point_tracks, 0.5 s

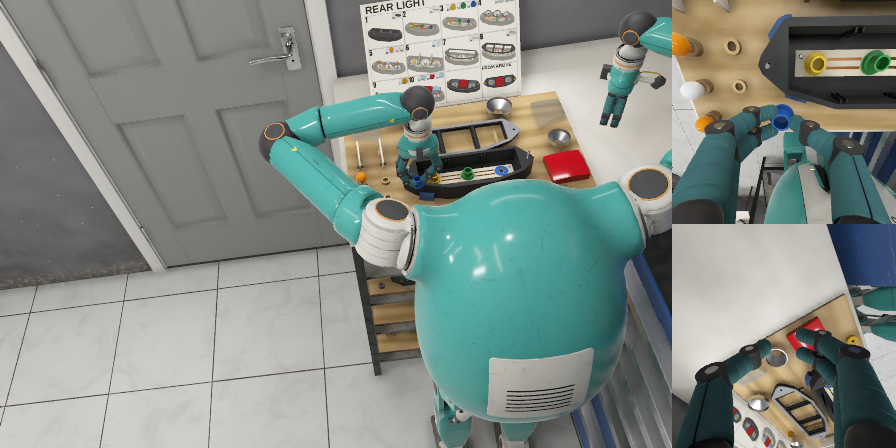R 640 -254 1432, 12 59 79, -40 76 -51, 27, tips 0 -23 145, 12 21 147, -12 21 146. L 197 -109 1465, 12 61 79, 99 -8 -9, 10, tips 0 13 144, 12 -14 146, -12 -13 146. Base. Camera 2099, -12 -60 -79
0: (623.1, 72.8, 1.336)
1: (612.0, 106.9, 1.444)
2: (608.5, 120.3, 1.420)
3: (0.000, -0.023, 0.145)
4: (0.012, 0.021, 0.147)
5: (-0.012, 0.021, 0.146)
10: (417.1, 141.3, 1.370)
11: (424.1, 176.7, 1.463)
12: (411.4, 177.7, 1.466)
13: (0.000, 0.013, 0.144)
14: (0.012, -0.014, 0.146)
15: (-0.012, -0.013, 0.146)
base: (0.000, 0.000, 0.000)

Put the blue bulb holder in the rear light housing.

0: (623.3, 72.9, 1.337)
1: (612.1, 106.8, 1.444)
2: (608.5, 120.4, 1.420)
3: (0.000, -0.022, 0.145)
10: (469.8, 123.1, 1.384)
11: (470.4, 158.2, 1.480)
12: (463.4, 161.6, 1.476)
13: (0.000, 0.002, 0.139)
14: (0.012, -0.003, 0.142)
15: (-0.012, -0.005, 0.143)
